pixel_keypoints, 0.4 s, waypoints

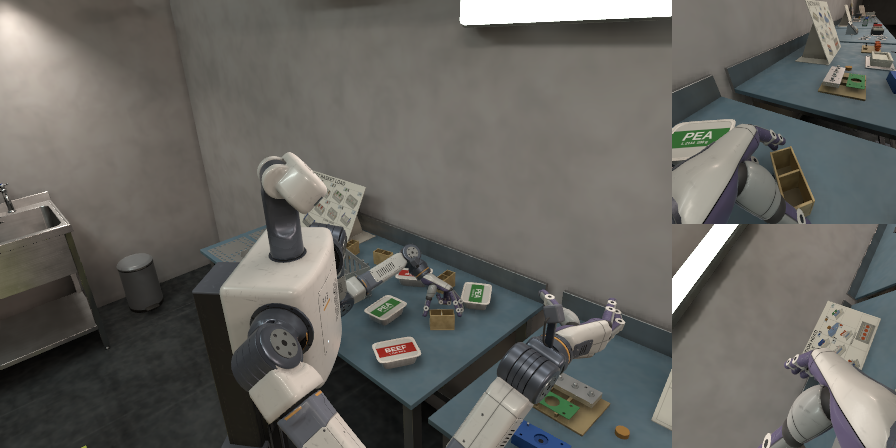R 446 141 886, 23 -47 85, 97 14 -19, 96, tips 15 -12 123, 21 106 124, 4 106 125, -13 107 122, -28 104 102. L 356 298 1608, 1 99 -15, -99 3 15, 96, tips 15 10 124, 24 -104 125, 7 -104 125, -10 -40 66, -21 -39 60. Base. Camera 1013, -9 -91 -41

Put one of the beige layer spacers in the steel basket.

R753678500 L603577500591631499618631501t500484501i500514500m500515500r500500500l500500500 B500500500
